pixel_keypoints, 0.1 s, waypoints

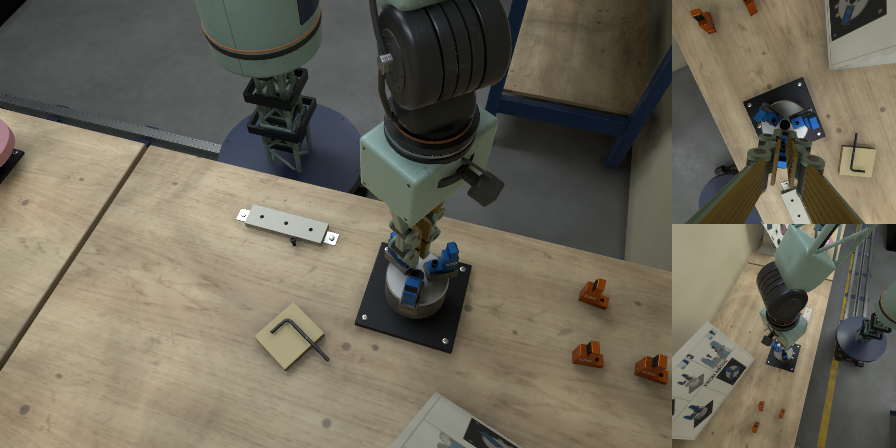R 106 31 726, 6 52 85, -75 58 -30, 8. Camera 778, -6 -53 -85

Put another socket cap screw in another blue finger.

R582460504581527501571541505
